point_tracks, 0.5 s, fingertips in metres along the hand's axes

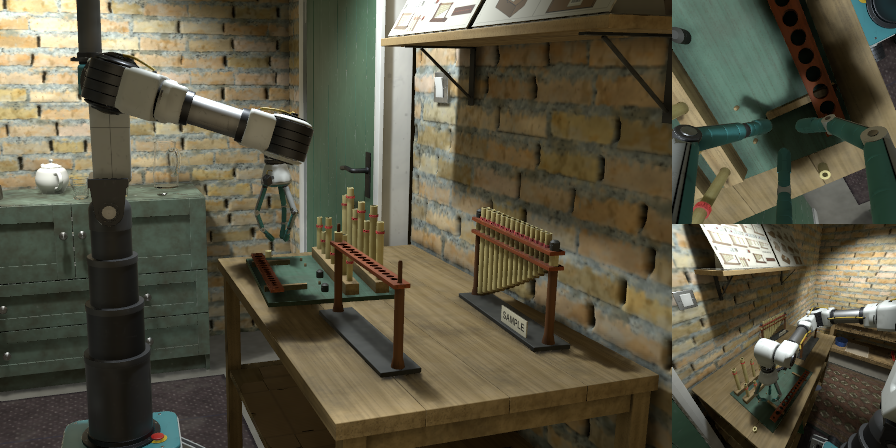R -155 34 2026, 4 98 22, -75 -11 66, 30, tips 0 -21 199, 18 11 199, -19 11 199. Base. Camera 1333, 1 -98 -20
0: (276.2, 192.5, 2.000)
1: (285.2, 236.5, 2.009)
2: (272.6, 234.3, 2.042)
3 thumb: (0.000, -0.021, 0.199)
4 index: (0.018, 0.011, 0.199)
5 middle: (-0.019, 0.011, 0.199)
base: (0.000, 0.000, 0.000)

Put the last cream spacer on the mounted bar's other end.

0: (266.4, 200.9, 2.111)
1: (273.1, 243.0, 2.120)
2: (261.2, 240.3, 2.152)
